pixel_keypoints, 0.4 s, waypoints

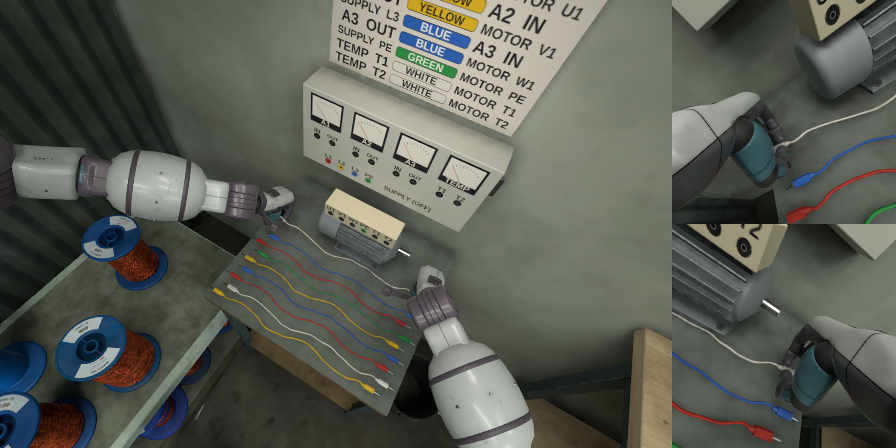R 223 199 913, -8 52 85, 52 -71 48, 0, tips 24 44 132, 28 70 134, 9 55 81. L -167 -12 1008, -8 52 85, -52 71 -48, 0, tips 24 -45 133, 27 -71 135, 9 -54 81. Base. Camera 879, 8 -53 -85

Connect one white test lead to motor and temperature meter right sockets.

R592577491577608490580596494t501504498i501496498m500501498 L444455491444494492448487492t501495498i501504498m500499498
